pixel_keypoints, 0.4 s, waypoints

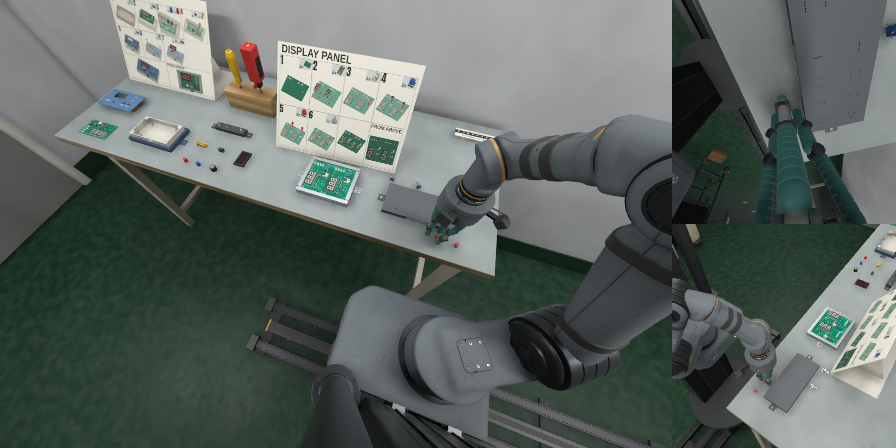R 279 28 679, 0 47 89, -16 -87 46, 26. Base. Camera 635, 0 -47 -88

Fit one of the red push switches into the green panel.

R617481500600520506597506495
